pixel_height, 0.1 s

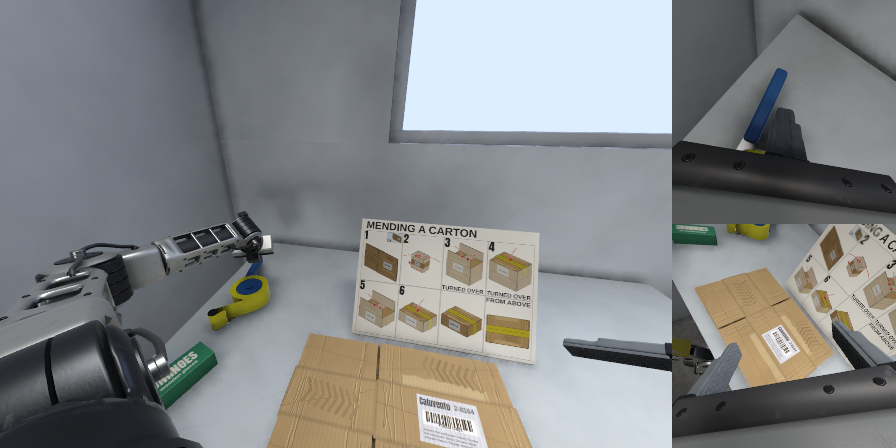R 238 260 140, -43 61 67, 57 -39 72, 110. L -254 421 666, -14 75 65, 98 0 21, 0. Base. Head 43 25. Camera 521, 0 42 91, 100 0 0

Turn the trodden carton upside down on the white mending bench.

R576404261 L248252089502498500501 B500500500
